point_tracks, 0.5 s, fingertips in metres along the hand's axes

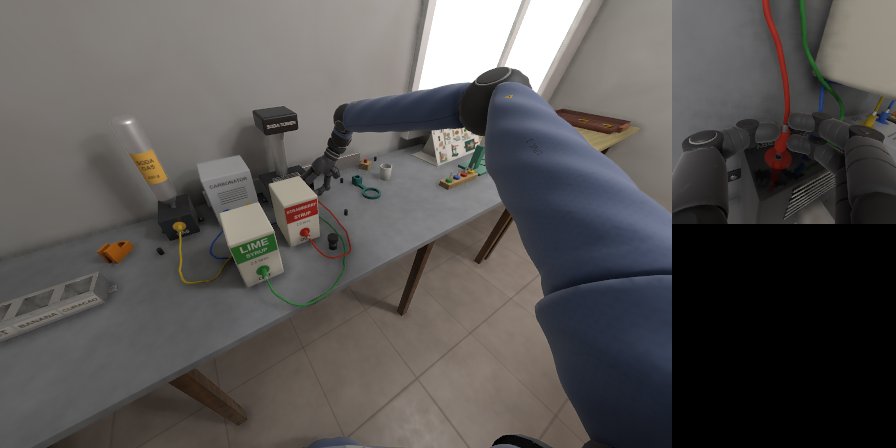R -110 -127 952, -49 76 43, -68 -3 -73, 7, tips 0 -16 158, 15 14 159, -15 14 161. Base. Head -5 40. Camera 567, 0 -76 -65
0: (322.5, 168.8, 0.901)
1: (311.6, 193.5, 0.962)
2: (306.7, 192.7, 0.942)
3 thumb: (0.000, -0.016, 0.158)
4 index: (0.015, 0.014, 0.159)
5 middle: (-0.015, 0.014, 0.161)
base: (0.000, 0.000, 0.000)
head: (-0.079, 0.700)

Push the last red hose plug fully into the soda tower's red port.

0: (321.4, 167.9, 0.906)
1: (310.1, 192.4, 0.965)
2: (306.4, 191.8, 0.950)
3 thumb: (0.000, -0.010, 0.155)
4 index: (0.015, 0.009, 0.157)
5 middle: (-0.015, 0.007, 0.157)
base: (0.000, 0.000, -0.001)
